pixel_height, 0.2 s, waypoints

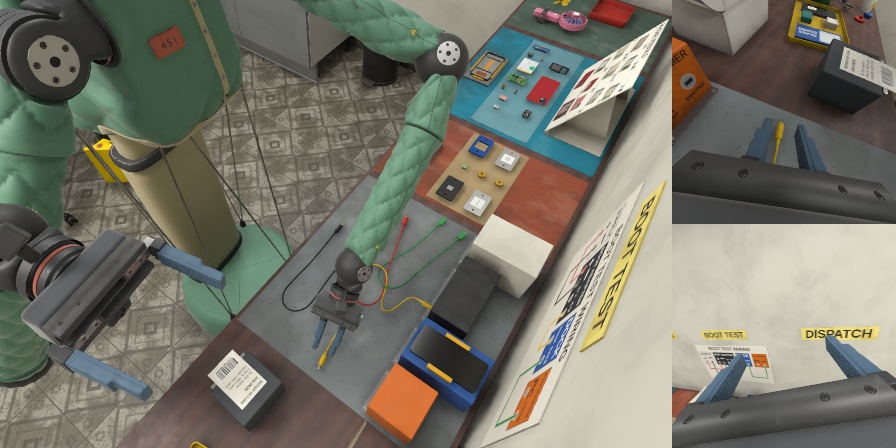R -153 387 142, 92 8 -39, -38 -11 -92, 110. L -36 999 318, -33 64 -69, -90 0 44, 32. Base. Camera 1058, -1 83 56, 100 1 0

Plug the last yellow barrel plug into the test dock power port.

R177328671 L322352037 B500500500
